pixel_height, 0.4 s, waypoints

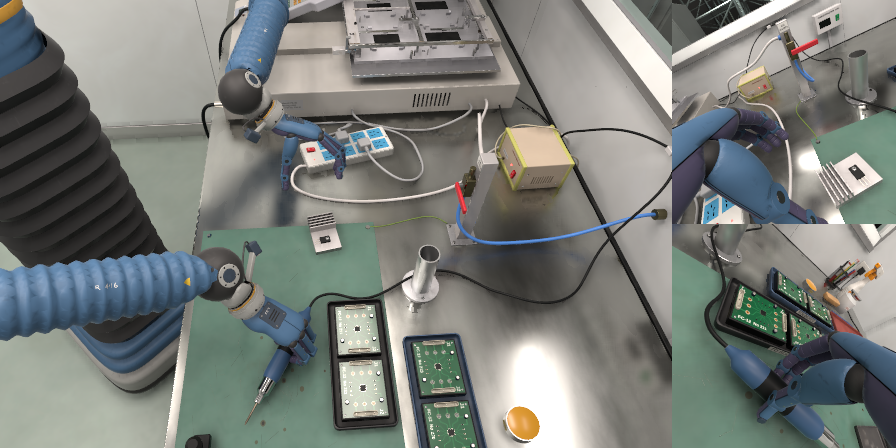R -93 850 357, 1 100 0, 91 -1 -41, 28, tips 14 20 145, 23 63 144, 6 63 144, -10 64 139. L -54 750 692, 16 94 -32, -97 8 -24, 104, tips 15 18 141, 23 -101 142, 6 -101 142, -10 -101 138. Camera 877, 0 80 60, 100 0 0

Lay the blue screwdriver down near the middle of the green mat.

R287343018500500500485t503535496i497477490m500487494r501490496 L311178126500500500501t500500500i500500500m500499500r500500500
